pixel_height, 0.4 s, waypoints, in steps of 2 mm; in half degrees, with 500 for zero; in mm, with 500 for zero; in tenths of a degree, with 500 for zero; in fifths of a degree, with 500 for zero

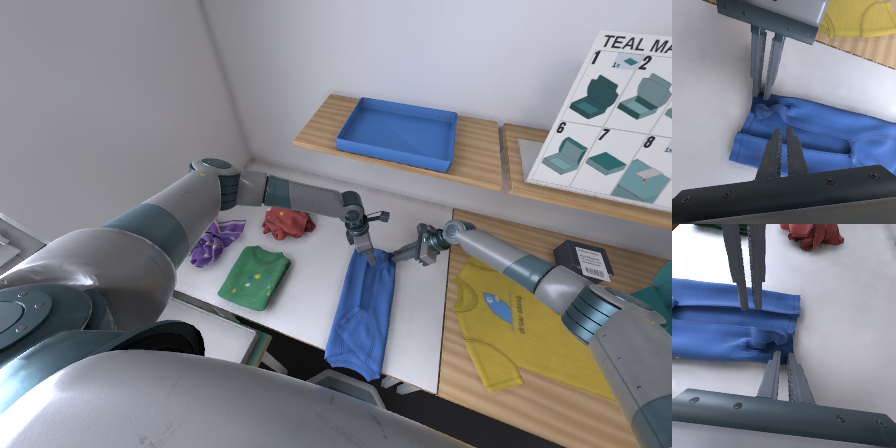R 223 794 461, -52 83 18, 32 0 95, 13. L 125 749 422, 34 93 -12, 9 -15 -98, 10. Base. Head 18 52. Camera 1592, 0 79 61, 100 0 0

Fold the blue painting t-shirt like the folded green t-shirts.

R396256399503500508500 L373255425483450509508 B500500500
